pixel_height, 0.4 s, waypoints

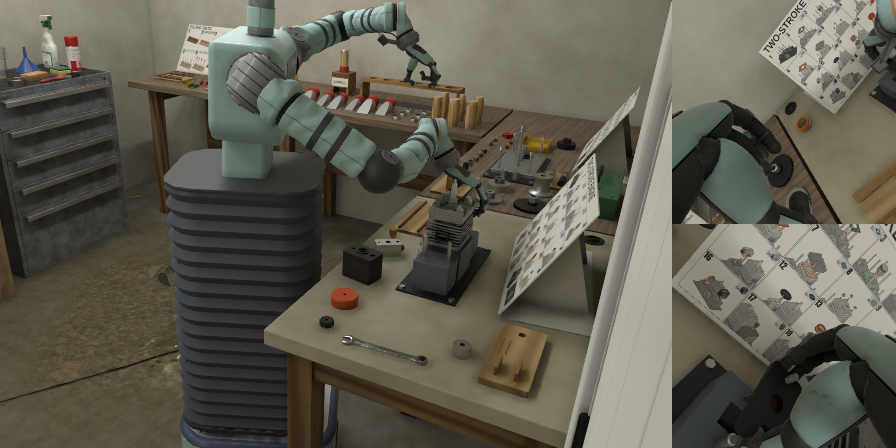R 337 566 1388, 0 100 -2, 88 -1 -47, 62, tips 12 2 104, 19 75 105, 4 76 105. L 244 329 1676, 0 100 -1, -89 0 47, 25, tips 14 -14 91, 13 -65 92, 5 -37 62. Base. Camera 694, 1 41 91, 100 -3 0

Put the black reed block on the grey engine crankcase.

R462222087500500500486t501512500i500493500m500499500 L420086365501500500501t500500500i500500500m500500499 B500500500
